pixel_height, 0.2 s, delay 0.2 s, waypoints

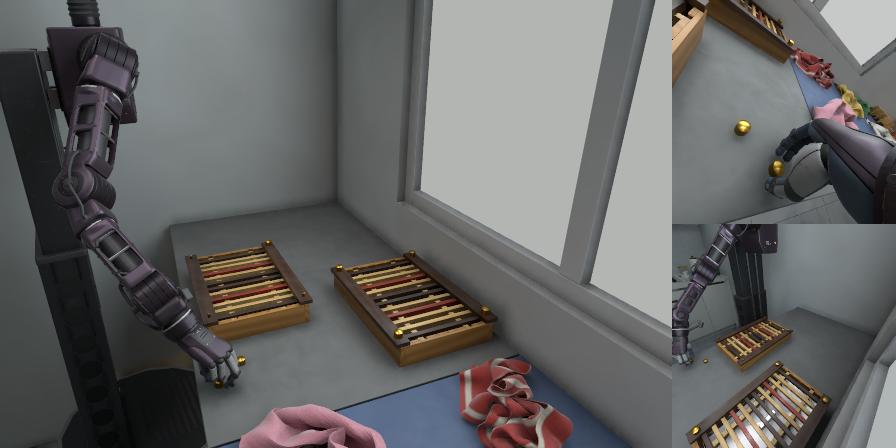R -224 598 695, 0 100 1, 97 0 -25, 28, tips 13 19 105, 20 59 105, 5 60 105, -8 33 55, -18 33 50. Base. Camera 614, 0 38 92, 100 1 0

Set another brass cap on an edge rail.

R218377016499499499490t500506500i499496500m499496499r500500500l500500500
